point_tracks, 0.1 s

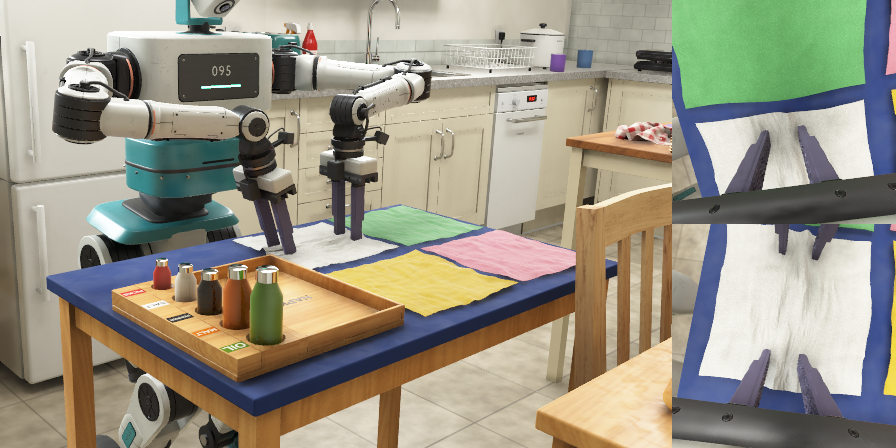R -107 42 1608, 20 87 45, 67 21 -71, 40. L 25 18 1724, 0 96 29, 67 22 -71, 41. Base. Camera 480, 3 -96 -26
0: (265.6, 190.2, 1.553)
1: (270.9, 240.9, 1.629)
2: (289.9, 248.1, 1.586)
10: (347.1, 176.1, 1.689)
11: (356.7, 234.9, 1.702)
12: (337.1, 228.4, 1.745)
base: (0.000, 0.000, 0.000)

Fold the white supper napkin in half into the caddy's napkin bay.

0: (265.6, 192.2, 1.554)
1: (271.4, 243.1, 1.628)
2: (288.4, 249.7, 1.589)
10: (347.5, 177.6, 1.689)
11: (356.1, 235.9, 1.706)
12: (338.5, 230.0, 1.745)
